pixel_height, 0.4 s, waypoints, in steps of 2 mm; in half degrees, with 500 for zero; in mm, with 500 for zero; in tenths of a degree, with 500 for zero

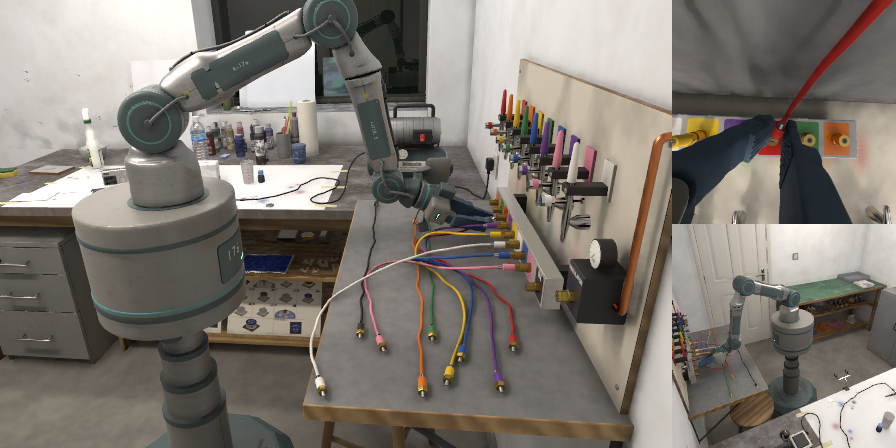R 335 447 1079, 93 37 -5, 15 -24 96, 14. Base. Camera 1363, -2 38 92, 100 4 0

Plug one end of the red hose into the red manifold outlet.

R485219458500499500499 B500500500
